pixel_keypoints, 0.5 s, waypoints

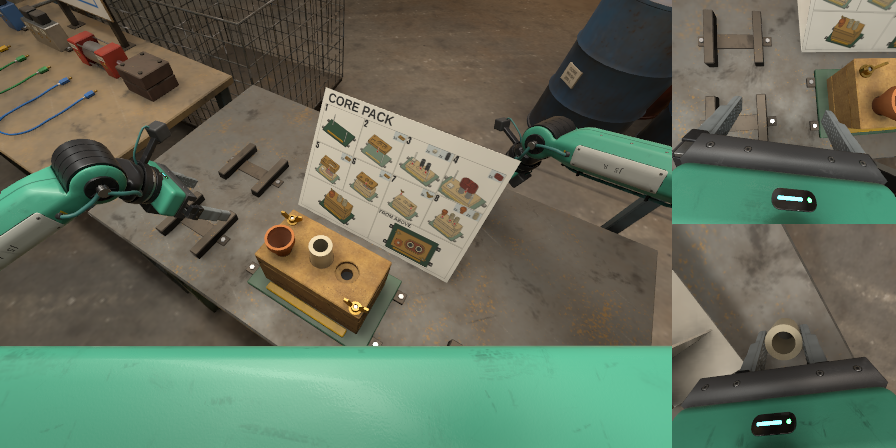R 391 -99 805, -16 35 92, 81 -49 32, 43. L -263 -52 623, 40 10 91, 72 59 -38, 110. Base. Head 0 57. Camera 670, 0 -54 -84

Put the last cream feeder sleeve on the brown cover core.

R685361376641416394656401393 L315441500 B500500500 E500500
